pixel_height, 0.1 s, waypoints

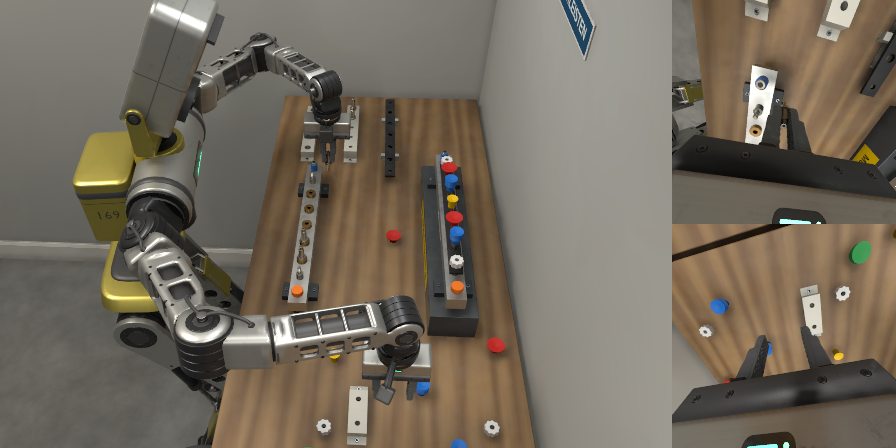R 85 981 561, 0 100 0, -100 0 6, 46. L -35 1004 1238, 0 100 0, 100 0 -6, 10. Base. Camera 1113, -1 71 70, 100 2 0

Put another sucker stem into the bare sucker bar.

R392390132 L318175114500499500490 B499500500
